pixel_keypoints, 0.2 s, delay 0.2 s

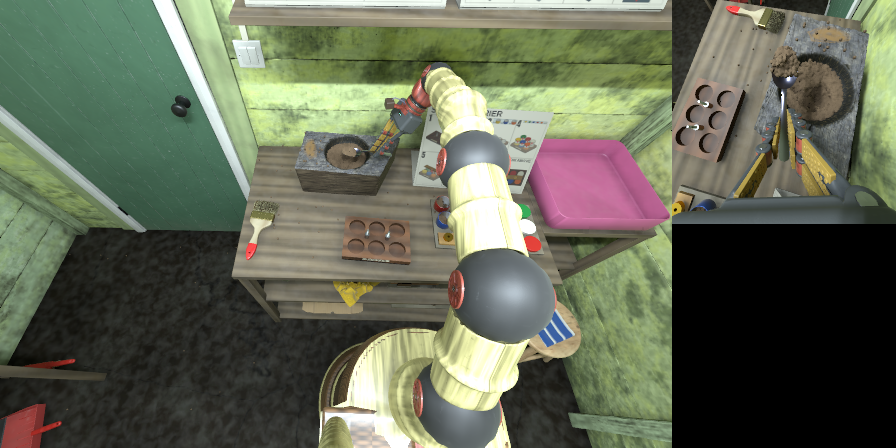R 141 -248 975, -48 52 71, -21 -85 48, 10. Base. Head 2 60. Camera 1716, 0 -50 -86

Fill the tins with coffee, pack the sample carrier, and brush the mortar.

R563349502541393504540387499 B500500500
